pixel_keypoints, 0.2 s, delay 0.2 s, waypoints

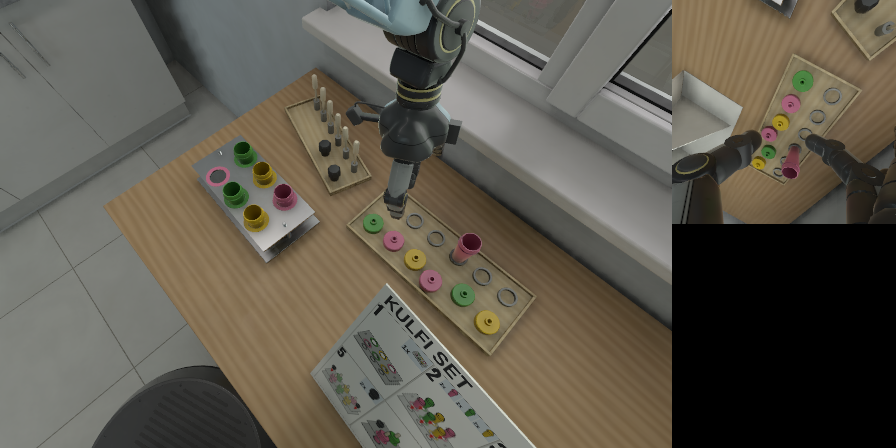R 120 -56 594, 5 66 75, 40 -71 59, 53, tips 0 -39 176, 30 124 157, 0 37 178, -30 125 157. Base. Camera 689, -2 -44 -90

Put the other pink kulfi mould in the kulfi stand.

R648417445626513479620456475t500499500i500499501m500501500r500499501 B500500500
